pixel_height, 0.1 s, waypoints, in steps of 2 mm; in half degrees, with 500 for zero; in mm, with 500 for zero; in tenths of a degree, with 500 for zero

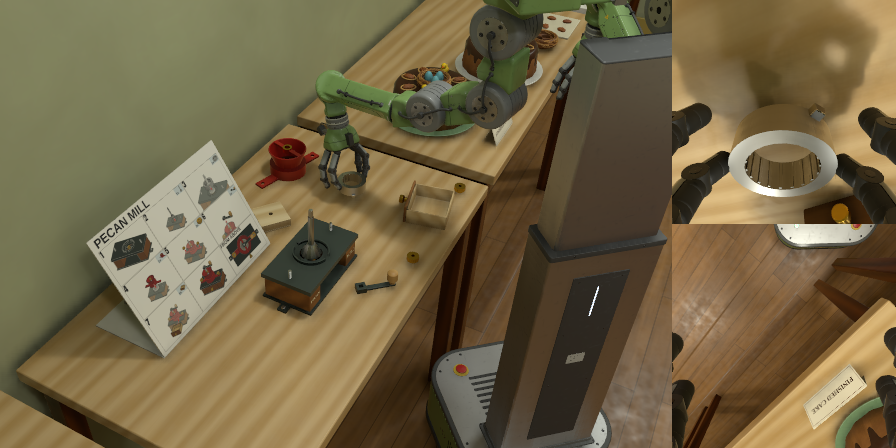R 661 996 1749, 0 100 0, -97 0 -23, 126, tips 18 -74 147, 18 74 147, -18 74 147, -18 -74 147. L 44 1209 1636, 18 96 -22, 78 0 62, 96, tips 18 56 147, 18 -55 147, -18 -43 148, -18 43 148. Base. Camera 2078, 1 64 77, 100 -1 0

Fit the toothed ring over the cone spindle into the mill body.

R582088541500500500500 L337174470499471500500t500500500i500500500m500513499r500488499 B500500500
